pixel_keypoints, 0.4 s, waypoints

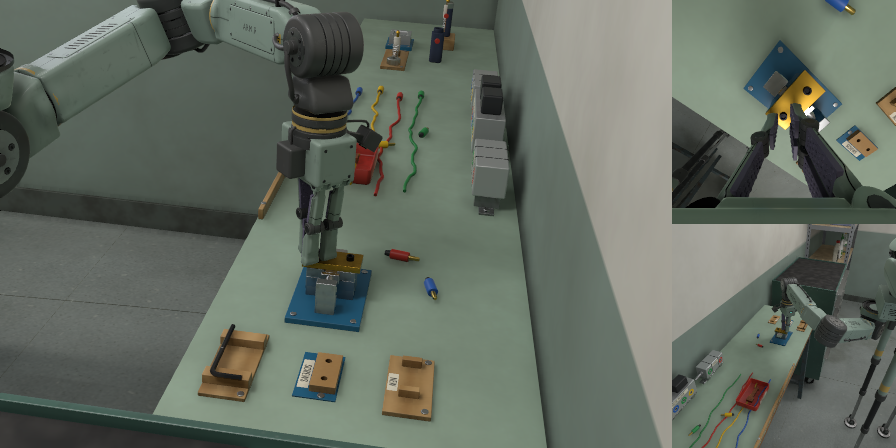R -28 24 1015, -6 90 44, 55 40 -74, 15. Base. Camera 543, 6 -90 -44

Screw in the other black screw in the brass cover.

R485391498466527486494530511 B501500500
